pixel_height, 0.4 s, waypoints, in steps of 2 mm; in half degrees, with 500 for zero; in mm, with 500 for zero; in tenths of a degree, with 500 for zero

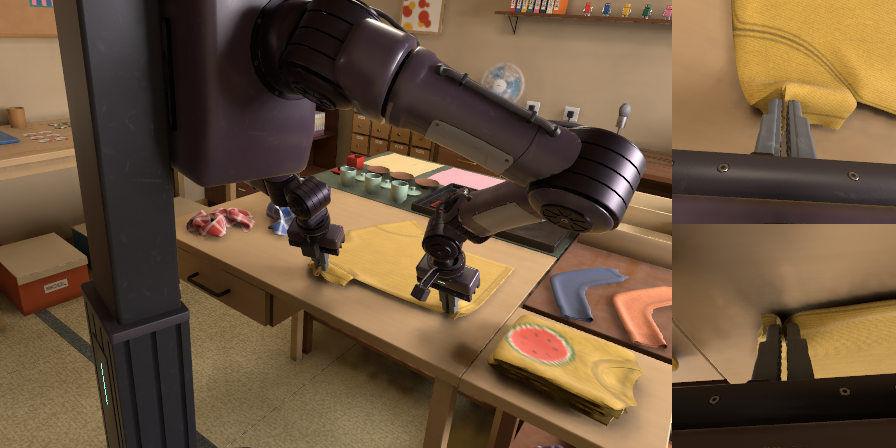R 267 529 849, 27 89 36, -80 0 60, 5. L 0 512 967, 15 90 41, 94 0 -35, 4. Base. Camera 1332, 2 39 92, 100 -6 0

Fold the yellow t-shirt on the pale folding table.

R453294411490500507502 L331241432490513504496 B500500500
